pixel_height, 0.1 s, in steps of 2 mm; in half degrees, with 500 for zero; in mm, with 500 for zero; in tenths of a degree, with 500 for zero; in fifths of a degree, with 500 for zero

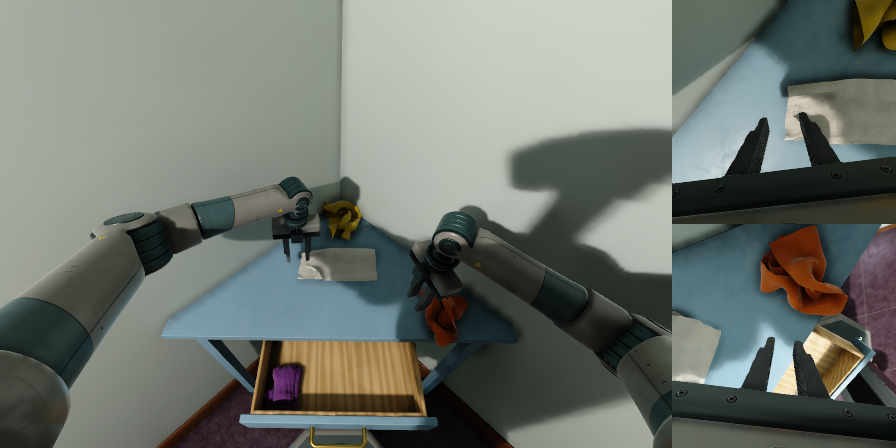R 206 684 340, -8 100 -3, 32 0 -95, 29. L -119 740 513, -7 100 -1, 99 7 15, 47. Base. Head 0 49. Camera 1596, 0 75 66, 100 0 0

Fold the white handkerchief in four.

R415299456 L295255428500510501500 B500500500
